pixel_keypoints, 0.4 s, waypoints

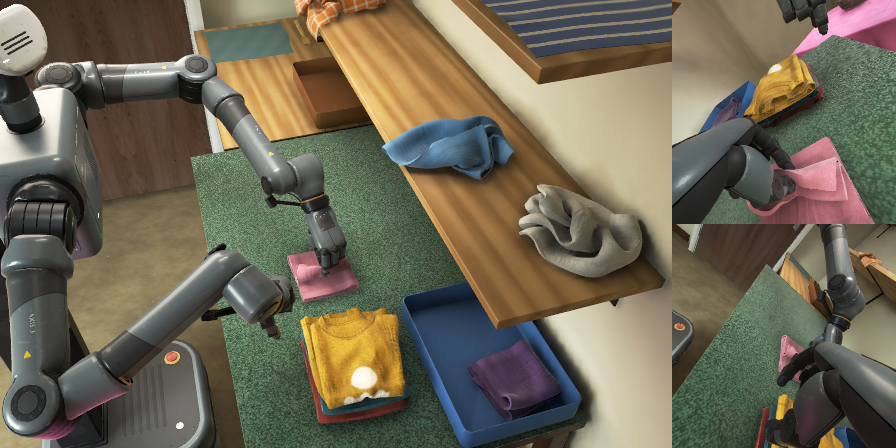R -114 184 1185, 16 72 67, 1 -68 73, 26, tips 17 17 123, 26 76 125, 6 44 75, -13 40 66. L -25 97 1402, 4 76 65, -49 -55 68, 0, tips 16 -40 123, 24 -58 125, 6 -45 63, -14 -43 56. Base. Camera 1070, -2 -73 -68

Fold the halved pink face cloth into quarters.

R425580500439658498441625502t500500500i500500500m500500500r500500499 L484499503486556501490564501t501503500i500500499m500501505r500502504 B500500500
